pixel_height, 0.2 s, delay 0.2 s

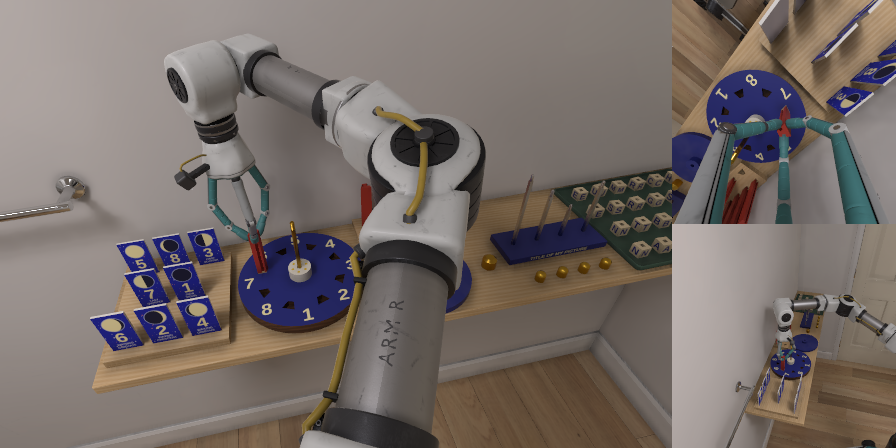R -184 472 553, 5 100 1, -42 1 91, 9, tips 0 -9 199, 8 4 198, -12 7 199. Base. Camera 592, -4 64 77, 100 7 0

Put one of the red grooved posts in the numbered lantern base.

R252235119500500500491t500505498i495496498m506495497 B500500500
